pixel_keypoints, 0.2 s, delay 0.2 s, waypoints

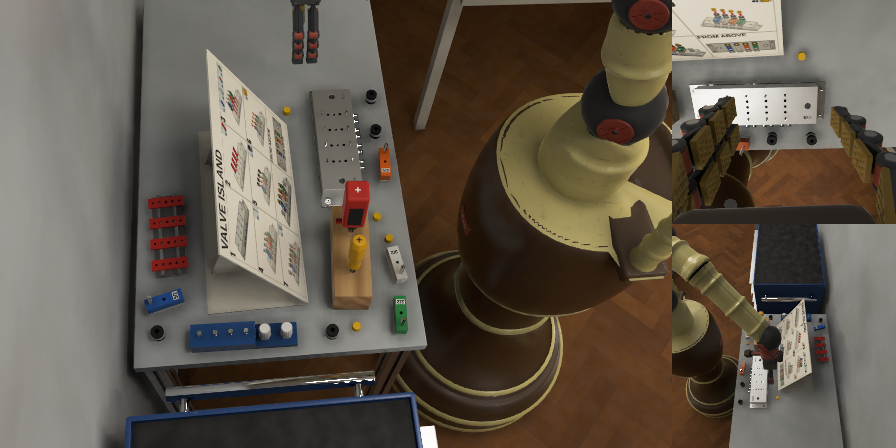R -63 -348 1295, -6 46 89, -12 -89 45, 84. Base. Camera 1280, 7 -46 -89

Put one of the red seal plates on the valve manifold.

R418171457421261469419228452 B500500500
